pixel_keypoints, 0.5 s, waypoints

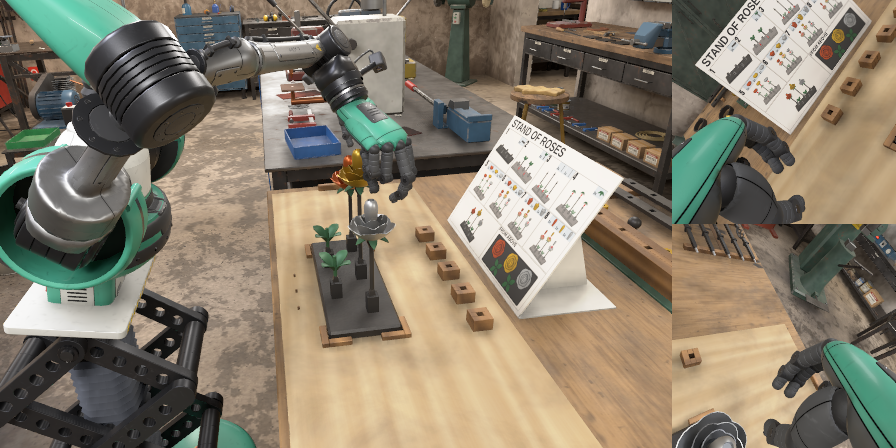R 76 -54 808, 4 90 44, 72 28 -64, 30, tips 15 24 124, 24 69 126, 6 69 125, -10 40 66, -21 39 60. L 57 -197 1271, 4 90 44, -95 -9 28, 30, tips 15 -24 124, 23 -69 125, 6 -69 125, -10 -40 66, -21 -39 60. Base. Camera 598, -4 -90 -44

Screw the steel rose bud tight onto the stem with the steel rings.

R572376440554494431589497458t500499500i500500500m500500500r500500500l500500500 L521302500512376501535378499t500500500i500501499m500500500r500500500l500500500 B500500500
